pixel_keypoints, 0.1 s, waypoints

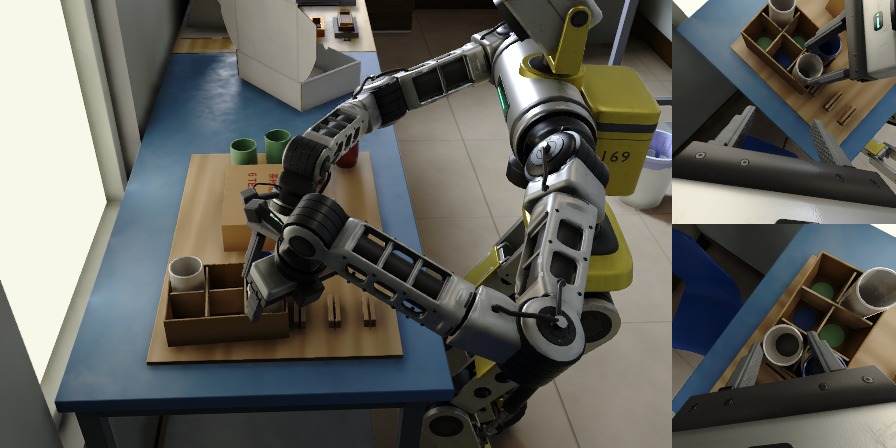R -114 91 1121, -33 92 21, -78 -39 49, 63. L -77 107 976, -25 50 83, 82 -34 46, 78. Base. Camera 860, 1 -79 -61

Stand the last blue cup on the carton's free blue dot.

R452435518452555516409519521 L466522548476562542420600544 B500500500
